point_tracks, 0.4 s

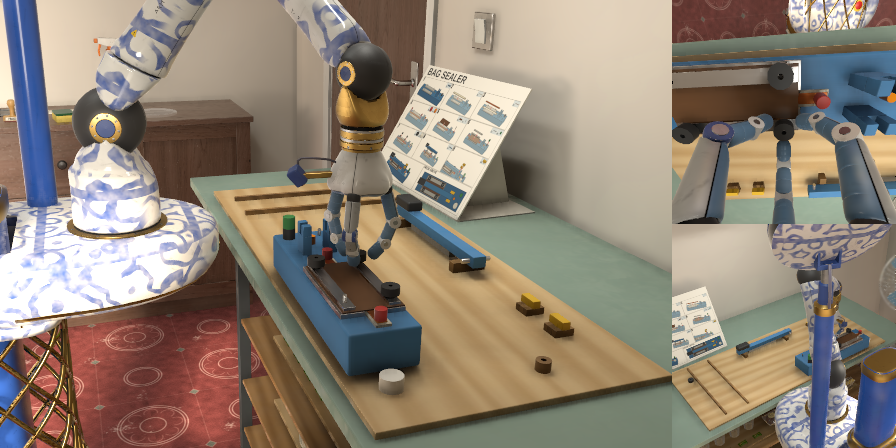R 31 38 1035, -2 95 33, 24 -31 92, 30, tips 0 -23 146, 20 12 147, -20 11 146. Base. Camera 470, 2 -95 -32
0: (359.6, 167.8, 0.996)
1: (352.7, 255.8, 1.012)
2: (360.4, 243.6, 1.059)
3: (0.000, -0.023, 0.146)
4: (0.020, 0.012, 0.147)
5: (-0.020, 0.011, 0.146)
base: (0.000, 0.000, 0.000)

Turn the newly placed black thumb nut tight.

0: (360.4, 167.2, 0.997)
1: (365.5, 253.6, 1.020)
2: (349.4, 244.8, 1.052)
3: (0.000, -0.019, 0.146)
4: (0.014, 0.009, 0.146)
5: (-0.016, 0.009, 0.146)
